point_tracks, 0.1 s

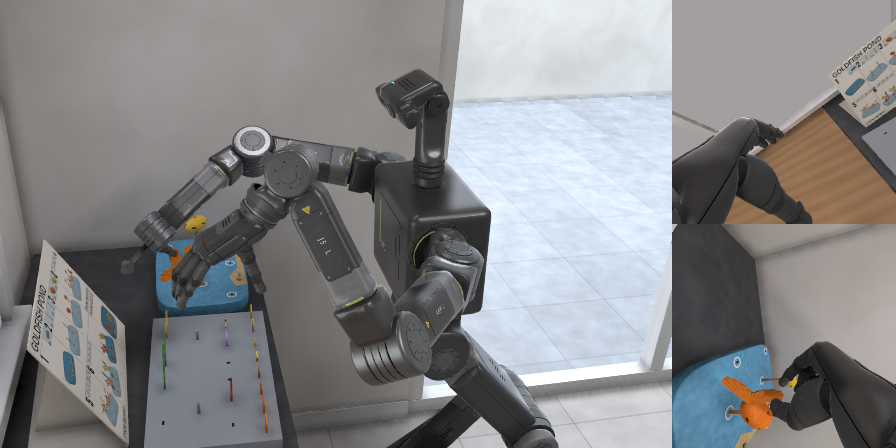R -413 64 1856, 34 43 84, -71 -47 53, 8, tips 15 30 124, 15 64 126, 7 43 72, -10 40 62, -22 40 56. L -172 99 1124, -3 89 46, 98 -7 19, 96, tips 15 12 123, 21 -106 124, 4 -106 125, -13 -107 122, -28 -104 102. Base. Camera 1089, 3 -89 -46
0: (141.5, 228.0, 1.755)
1: (171.7, 251.5, 1.848)
2: (164.9, 246.0, 1.863)
3: (0.015, 0.030, 0.124)
4: (0.015, 0.064, 0.126)
5: (0.007, 0.043, 0.072)
6: (-0.010, 0.040, 0.062)
7: (-0.022, 0.040, 0.056)
10: (217.0, 217.6, 1.069)
11: (259.1, 285.4, 1.135)
12: (181.2, 292.1, 1.113)
13: (0.015, 0.012, 0.123)
14: (0.021, -0.106, 0.124)
15: (0.004, -0.106, 0.125)
16: (-0.013, -0.107, 0.122)
17: (-0.028, -0.104, 0.102)
base: (0.000, 0.000, 0.000)

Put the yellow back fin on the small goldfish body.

0: (141.0, 229.7, 1.726)
1: (169.9, 253.4, 1.822)
2: (162.4, 248.1, 1.835)
5: (0.007, 0.043, 0.074)
6: (-0.010, 0.040, 0.065)
7: (-0.022, 0.040, 0.058)
10: (216.7, 218.1, 1.068)
11: (258.9, 286.0, 1.135)
12: (180.9, 292.7, 1.112)
